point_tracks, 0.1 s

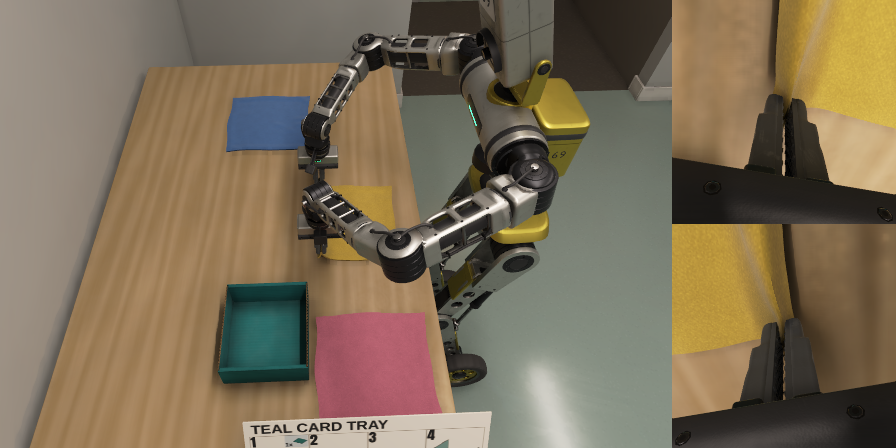R -50 -126 1467, 0 61 79, -100 3 -2, 4. L -39 65 1319, 1 62 79, 100 -4 2, 5. Base. Camera 1128, 0 -61 -79
0: (316.7, 150.2, 1.372)
1: (322.2, 180.0, 1.467)
2: (314.0, 180.2, 1.467)
10: (318.7, 219.2, 1.225)
11: (324.8, 247.3, 1.319)
12: (315.5, 247.6, 1.319)
base: (0.000, 0.000, 0.000)

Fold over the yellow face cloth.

0: (322.5, 144.5, 1.356)
1: (327.2, 174.8, 1.451)
2: (319.8, 175.1, 1.451)
10: (325.0, 213.3, 1.208)
11: (330.5, 242.2, 1.303)
12: (321.7, 242.5, 1.302)
